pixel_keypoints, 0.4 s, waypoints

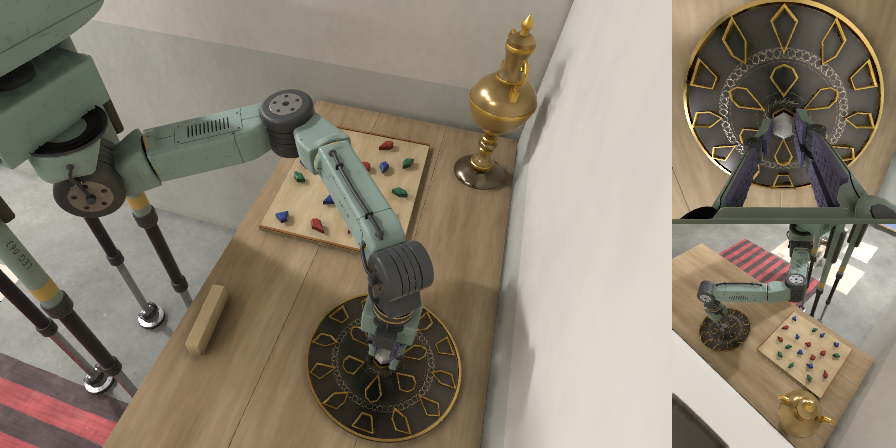R 86 222 799, 0 65 76, 95 25 -21, 27. Base. Camera 794, 0 -65 -76

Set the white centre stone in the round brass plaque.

R553641510542688506552693512
